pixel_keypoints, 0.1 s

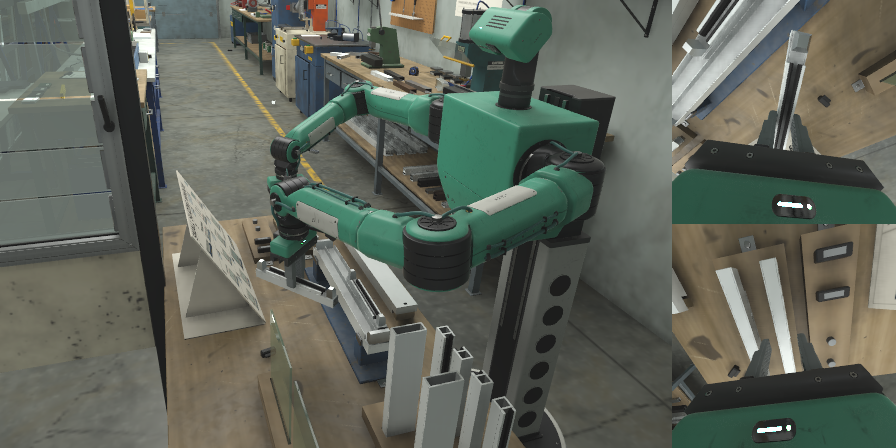R -153 -33 1623, -2 90 44, -95 11 -28, 40. L -91 122 1158, -1 86 52, -52 44 -73, 22. Base. Camera 1577, 2 -90 -44

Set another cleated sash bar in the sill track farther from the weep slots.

R450429500 L464499534461571535471562526 B500500500
